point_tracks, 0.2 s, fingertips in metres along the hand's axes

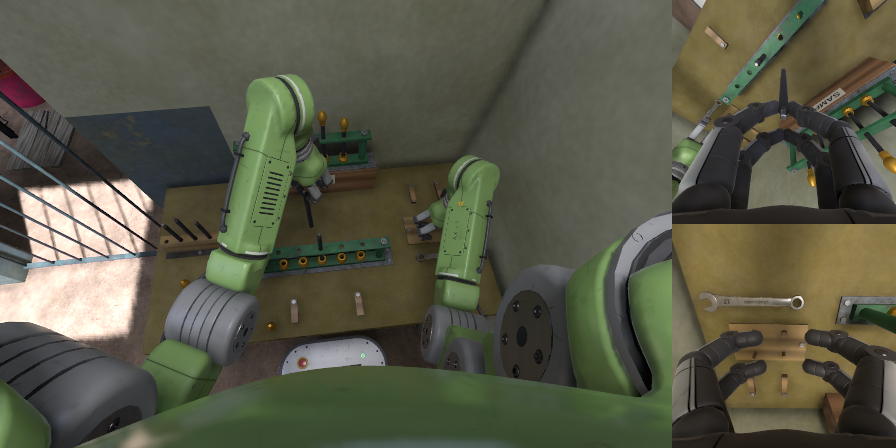R 274 19 842, 0 44 90, -99 13 -6, 41, tips 19 -28 131, 18 29 131, -18 28 131, -18 -28 131. L -54 -79 662, 9 32 94, -78 -56 26, 5, tips 18 9 147, 18 -11 147, -18 -5 145, -18 5 145. Base. Camera 886, 0 -43 -90
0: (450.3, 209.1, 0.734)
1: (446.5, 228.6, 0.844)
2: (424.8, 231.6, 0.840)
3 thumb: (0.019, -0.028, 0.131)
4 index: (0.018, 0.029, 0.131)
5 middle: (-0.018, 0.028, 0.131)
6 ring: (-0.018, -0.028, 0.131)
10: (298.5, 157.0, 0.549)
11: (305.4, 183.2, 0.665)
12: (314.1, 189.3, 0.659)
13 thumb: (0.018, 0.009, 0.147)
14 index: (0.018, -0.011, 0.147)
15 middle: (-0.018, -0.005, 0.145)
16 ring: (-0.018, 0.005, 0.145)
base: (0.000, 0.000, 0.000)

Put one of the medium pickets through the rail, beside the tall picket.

0: (450.3, 209.1, 0.734)
1: (446.4, 228.7, 0.844)
2: (424.8, 231.6, 0.840)
6 ring: (-0.018, -0.027, 0.131)
10: (321.0, 165.1, 0.535)
11: (325.2, 191.1, 0.651)
12: (332.6, 196.2, 0.645)
13 thumb: (0.018, -0.009, 0.138)
14 index: (0.018, 0.015, 0.132)
15 middle: (-0.018, 0.018, 0.132)
16 ring: (-0.018, -0.018, 0.132)
